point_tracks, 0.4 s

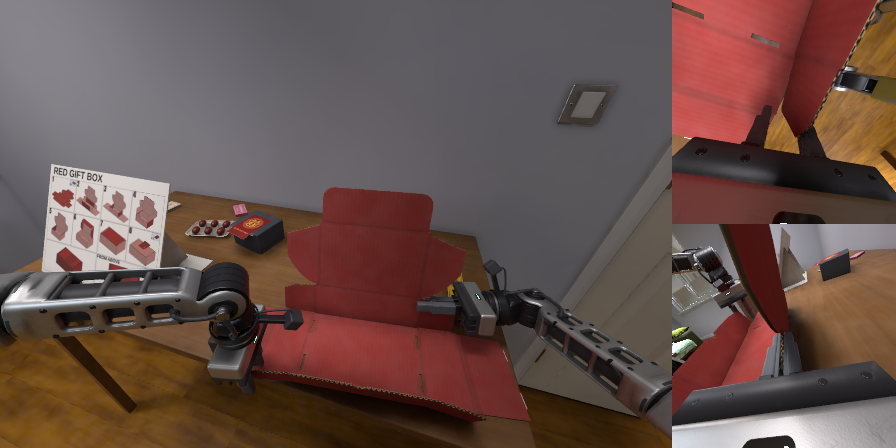R 183 171 534, -99 2 16, 14 -37 92, 2. L -148 266 450, 1 84 54, -8 54 -84, 35. Base. Head -2 32. Camera 494, 0 -85 -53
0: (482.6, 305.8, 0.515)
1: (422.3, 307.3, 0.524)
2: (420.5, 300.3, 0.544)
10: (237.8, 330.8, 0.385)
11: (246.4, 388.7, 0.427)
12: (257.3, 357.1, 0.473)
base: (0.000, 0.000, 0.000)
head: (-0.039, 0.562)

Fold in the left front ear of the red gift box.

0: (482.4, 306.1, 0.515)
1: (422.1, 307.3, 0.525)
2: (420.5, 301.0, 0.544)
10: (230.4, 359.1, 0.349)
11: (251.3, 407.9, 0.402)
12: (251.9, 394.5, 0.419)
